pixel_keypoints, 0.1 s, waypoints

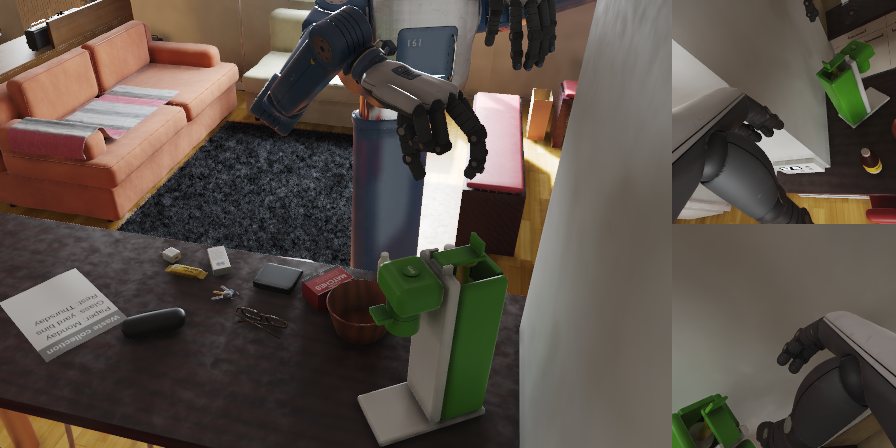R 180 -95 973, 29 91 29, 71 0 -70, 85, tips 21 13 177, 34 120 178, 9 119 178, -14 57 94, -31 55 84. L 373 -385 1299, 0 83 56, -19 -55 82, 136, tips 21 16 175, 30 -149 177, 6 -149 178, -18 -150 173, -40 -147 146. Camera 1033, 0 -83 -55

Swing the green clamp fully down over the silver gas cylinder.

done
